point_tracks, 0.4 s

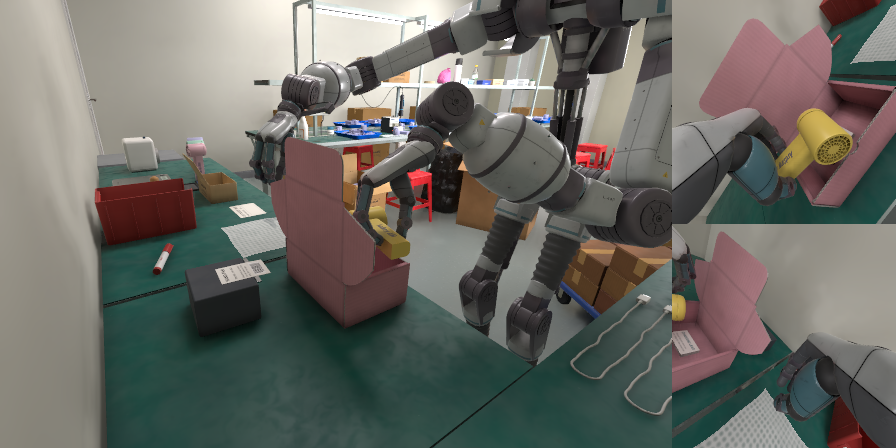R -159 -121 861, -10 96 26, -52 18 -84, 13, tips 22 41 153, 30 75 155, 6 75 154. L 94 18 618, 4 100 6, 94 -6 32, 33, tips 21 -31 153, 30 -84 154, 6 -84 154. Camera 402, 1 -93 -38
0: (275.4, 127.7, 0.829)
1: (277.3, 175.6, 0.875)
2: (268.6, 176.4, 0.847)
3: (0.022, 0.041, 0.153)
4: (0.030, 0.075, 0.155)
5: (0.006, 0.075, 0.154)
10: (383.5, 167.0, 0.611)
11: (398.4, 231.6, 0.626)
12: (372.9, 233.6, 0.609)
13: (0.021, -0.031, 0.153)
14: (0.030, -0.084, 0.154)
15: (0.006, -0.084, 0.154)

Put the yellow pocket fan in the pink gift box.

0: (275.4, 127.9, 0.829)
1: (277.4, 175.9, 0.875)
2: (268.8, 176.7, 0.847)
4: (0.030, 0.075, 0.154)
5: (0.006, 0.076, 0.154)
10: (348.8, 163.9, 0.651)
11: (364.8, 223.4, 0.668)
12: (349.3, 226.4, 0.648)
13: (0.023, -0.053, 0.148)
14: (0.030, -0.071, 0.151)
15: (0.006, -0.076, 0.152)
